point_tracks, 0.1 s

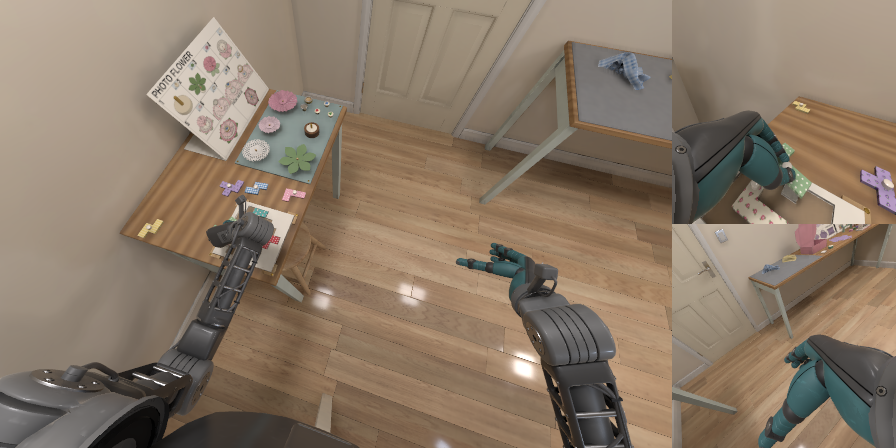R 323 70 545, -45 -25 86, 89 -20 41, 96, tips 15 -12 123, 21 106 124, 4 106 125, -13 107 122. L -362 8 791, -27 -19 94, 89 -41 18, 3, tips 16 -34 125, 16 -59 126, 7 -44 67, -10 -41 60. Base. Camera 1575, 0 -39 -92
0: (542.5, 277.9, 0.442)
1: (461.6, 261.3, 0.521)
2: (495.0, 248.0, 0.568)
3: (0.015, -0.012, 0.123)
4: (0.021, 0.106, 0.124)
5: (0.004, 0.106, 0.125)
6: (-0.013, 0.107, 0.122)
10: (217.0, 233.7, 0.678)
11: (227.2, 223.9, 0.793)
12: (220.4, 226.8, 0.789)
13: (0.016, -0.034, 0.125)
14: (0.016, -0.059, 0.126)
15: (0.007, -0.044, 0.067)
16: (-0.010, -0.041, 0.060)
base: (0.000, 0.000, 0.000)

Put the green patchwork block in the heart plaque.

0: (542.5, 277.9, 0.442)
1: (461.6, 261.3, 0.520)
2: (494.9, 247.9, 0.568)
10: (229.4, 231.0, 0.684)
11: (234.3, 223.1, 0.798)
12: (228.7, 226.3, 0.793)
13: (0.017, -0.039, 0.124)
14: (0.017, -0.054, 0.125)
